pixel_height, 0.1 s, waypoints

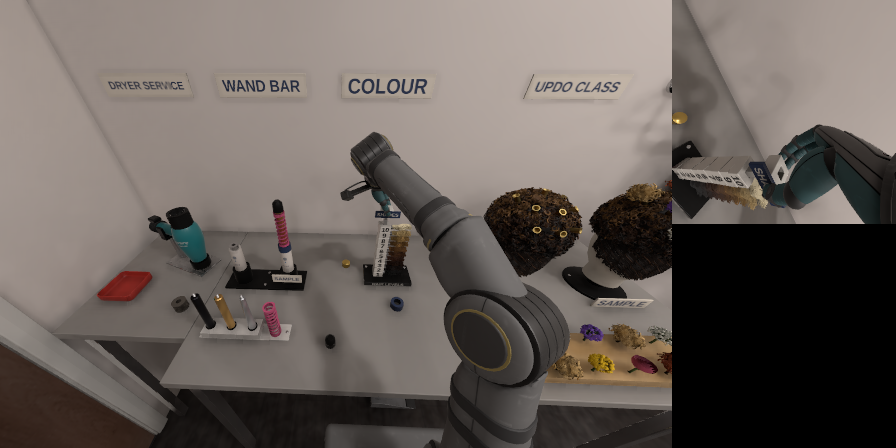R 134 311 513, 41 91 -2, 3 0 100, 29, tips 12 17 104, 17 59 105, 3 60 105. Base. Camera 577, 0 58 82, 100 0 0

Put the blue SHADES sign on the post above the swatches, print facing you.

R384212252501501500486t501515497i500489497m500495498 B500499500
